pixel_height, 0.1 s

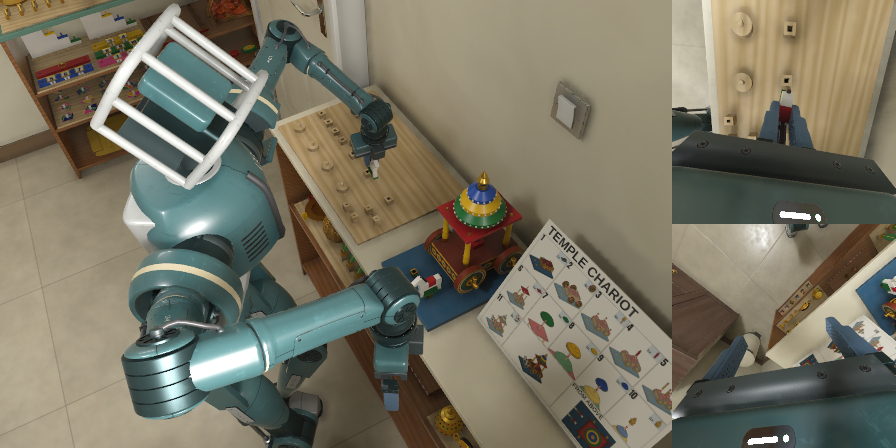R 12 893 456, 0 100 0, 11 0 99, 110. L -7 1127 1183, -9 95 30, 95 0 30, 14. Base. Camera 1238, -7 76 65, 100 9 0

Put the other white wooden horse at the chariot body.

R393367345 L376167125500526500493 B500500500
